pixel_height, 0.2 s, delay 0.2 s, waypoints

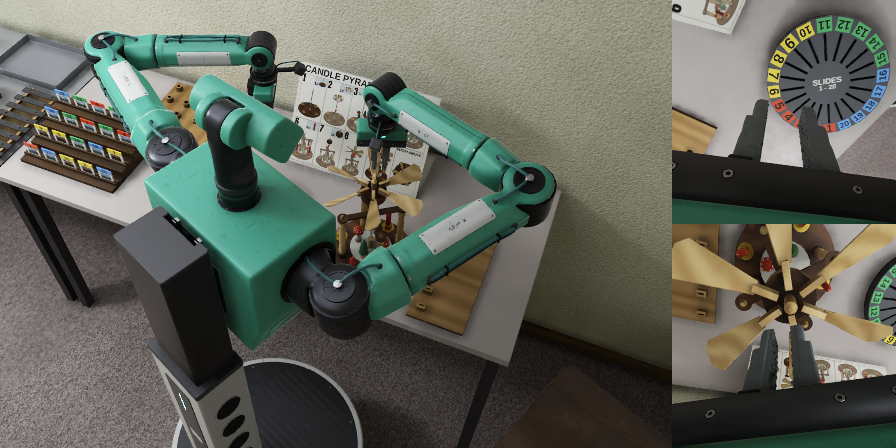R 93 1135 1122, -2 100 -1, -100 -2 3, 13. L -186 1198 1361, 0 100 0, -4 0 -100, 28. Base. Camera 1473, -1 77 64, 100 1 0

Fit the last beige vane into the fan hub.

R398175369499501500559 L268115276500501501500 B500500500
